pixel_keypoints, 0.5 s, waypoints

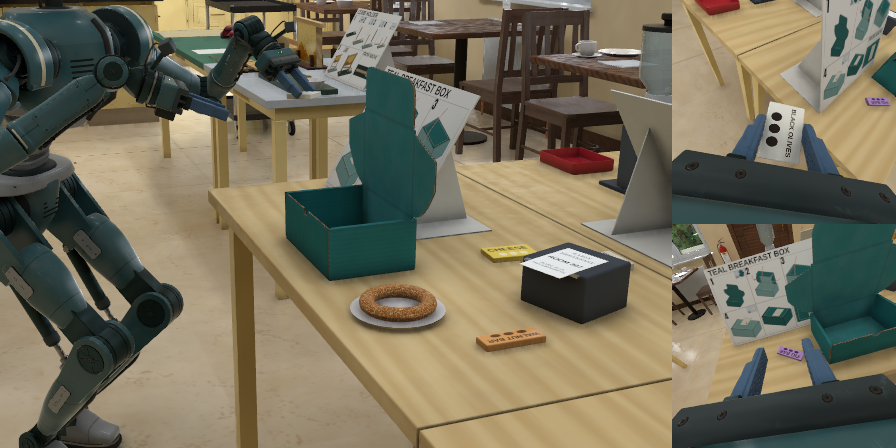R -218 -212 1689, 90 29 34, 26 30 -92, 46. L -80 -321 2165, 64 74 -19, -52 25 -81, 47. Base. Camera 543, 0 -95 -31

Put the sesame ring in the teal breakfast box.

R323299500 L435248500459303501473298499 B490430558
